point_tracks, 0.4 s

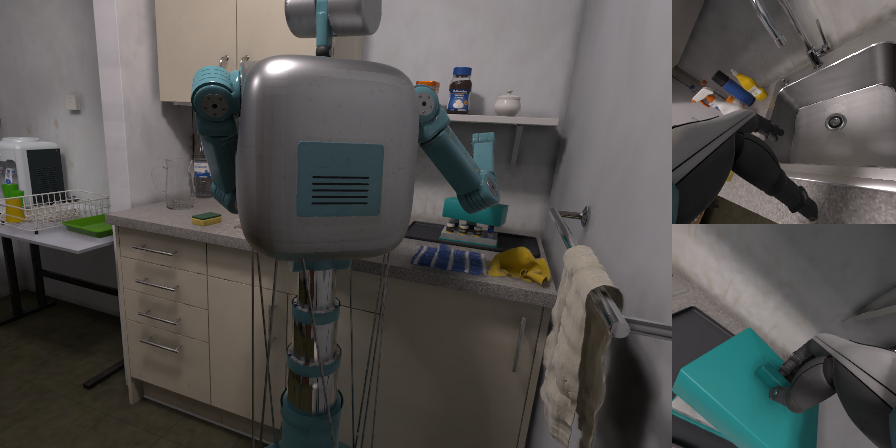R 506 -95 1471, -5 97 25, 49 -19 85, 10, tips 15 33 124, 19 58 125, 5 58 125. L -111 -84 1401, -5 97 25, 26 25 -93, 96, tips 15 12 123, 21 -106 124, 4 -106 125. Base. Camera 706, 5 -97 -25
0: (480.6, 162.9, 1.442)
1: (475.2, 197.1, 1.458)
2: (476.9, 195.9, 1.484)
3: (0.015, 0.033, 0.124)
4: (0.019, 0.058, 0.125)
5: (0.005, 0.058, 0.125)
10: (303.5, 163.1, 1.371)
11: (305.7, 201.9, 1.347)
12: (299.3, 195.2, 1.455)
13: (0.015, 0.012, 0.123)
14: (0.021, -0.106, 0.124)
15: (0.004, -0.106, 0.125)
base: (0.000, 0.000, 0.000)

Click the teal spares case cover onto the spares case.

0: (478.2, 162.5, 1.447)
1: (473.6, 196.4, 1.467)
2: (473.9, 195.6, 1.485)
3: (0.017, 0.062, 0.112)
4: (0.020, 0.037, 0.115)
5: (0.005, 0.050, 0.121)
10: (303.5, 163.1, 1.371)
11: (305.7, 201.8, 1.346)
12: (299.3, 195.2, 1.454)
